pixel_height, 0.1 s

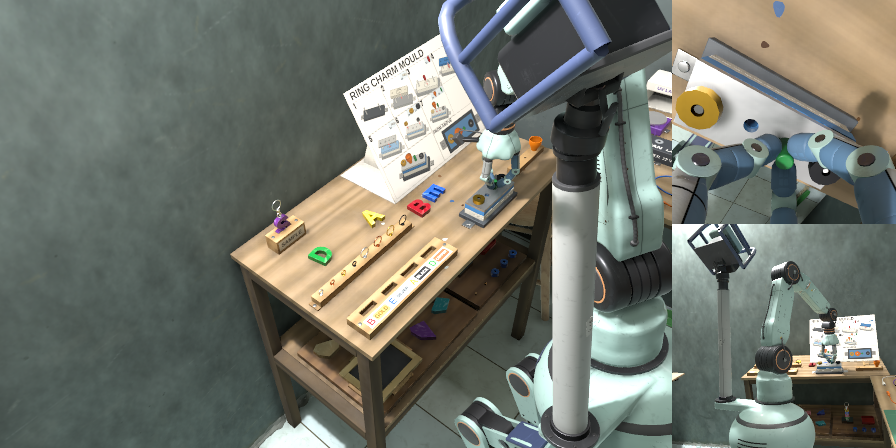R 300 855 1039, 0 100 -1, 69 1 72, 7, tips 0 -11 146, 10 6 146, -11 6 146. Base. Camera 923, -6 68 73, 100 9 0

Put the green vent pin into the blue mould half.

R493182064500500500493t500507497i491495494m510493495 B500500500
